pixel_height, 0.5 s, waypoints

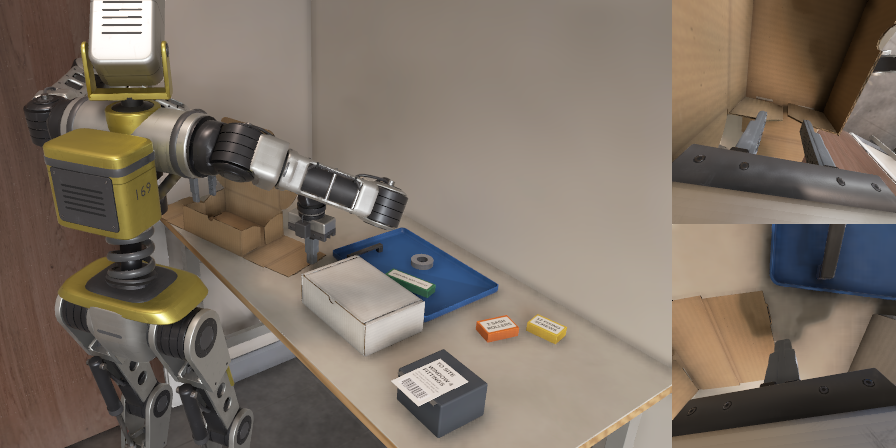R -53 835 1438, 0 100 0, 81 1 -59, 0. L -360 784 1698, 0 100 1, -65 1 -76, 48. Base. Camera 865, 0 46 89, 100 -1 0

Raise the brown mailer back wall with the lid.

R312262016500500500501 L203196073499500501501
